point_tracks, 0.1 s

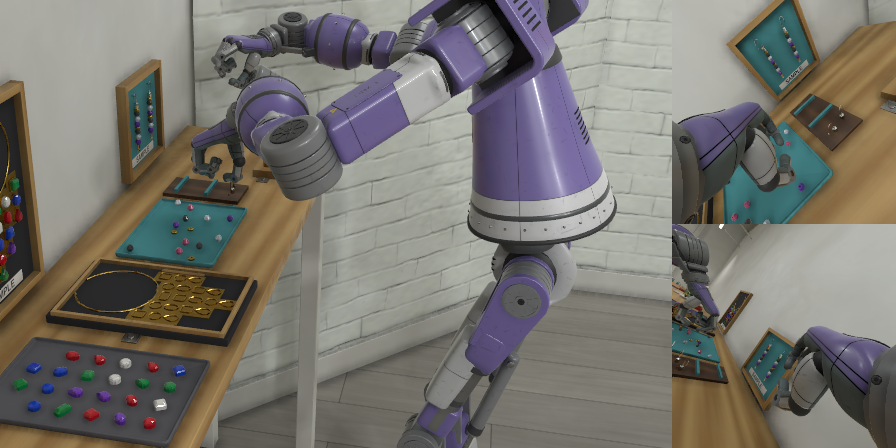R -236 -299 1900, -50 86 -11, -50 -39 -77, 8, tips 17 31 106, 18 64 108, 6 43 74, -10 40 66. L -214 -76 1641, -5 90 44, 91 22 -35, 8, tips 18 -31 106, 18 -64 108, 6 -43 74, -10 -40 66. Base. Camera 729, 4 -90 -44
0: (252.2, 33.7, 1.913)
1: (226.9, 84.6, 1.911)
2: (219.0, 77.8, 1.889)
3: (0.017, 0.031, 0.106)
4: (0.018, 0.064, 0.108)
5: (0.006, 0.043, 0.074)
6: (-0.010, 0.040, 0.066)
10: (216.9, 118.5, 1.588)
11: (223.9, 182.6, 1.636)
12: (210.8, 179.5, 1.646)
13: (0.018, -0.031, 0.106)
14: (0.018, -0.064, 0.108)
15: (0.006, -0.043, 0.074)
16: (-0.010, -0.040, 0.066)
base: (0.000, 0.000, 0.000)

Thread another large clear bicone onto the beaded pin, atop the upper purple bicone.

0: (252.2, 33.7, 1.913)
1: (227.0, 84.6, 1.911)
2: (219.1, 77.8, 1.889)
3: (0.017, 0.030, 0.106)
5: (0.006, 0.043, 0.075)
6: (-0.010, 0.040, 0.067)
10: (207.9, 133.7, 1.573)
11: (215.3, 197.9, 1.621)
12: (202.1, 194.7, 1.631)
13: (0.018, -0.031, 0.107)
14: (0.017, -0.063, 0.108)
